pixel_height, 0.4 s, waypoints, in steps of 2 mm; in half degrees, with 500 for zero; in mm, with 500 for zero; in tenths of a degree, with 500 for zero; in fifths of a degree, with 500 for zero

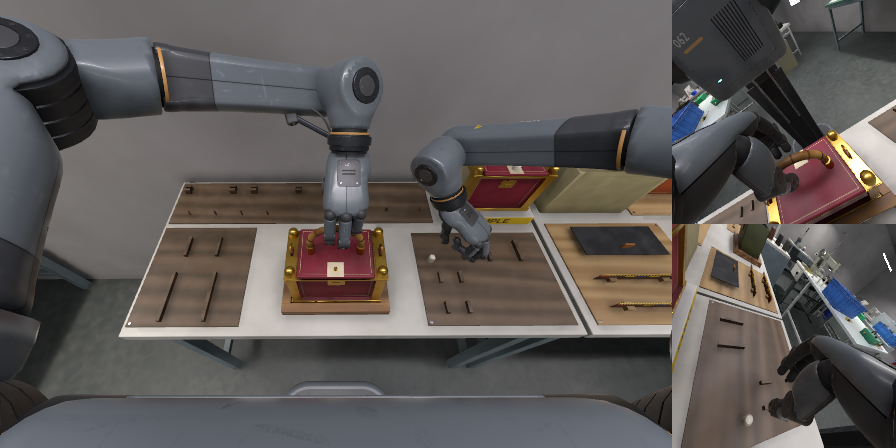R 272 533 314, 0 100 -1, 79 -1 -61, 36, tips 16 21 124, 26 73 124, 6 73 125, -13 40 66. L -2 402 274, -5 100 0, -4 -1 100, 32, tips 17 -23 123, 26 -71 125, 6 -71 125, -13 -41 66. Base. Head 0 55. Camera 1406, 0 82 57, 100 0 0

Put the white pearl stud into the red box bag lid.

R436249408501475501499t500500500i500500500m500500500r500500500 L308211526500501500499t500500500i500500500m500500500r500500500 B500500500 E501500
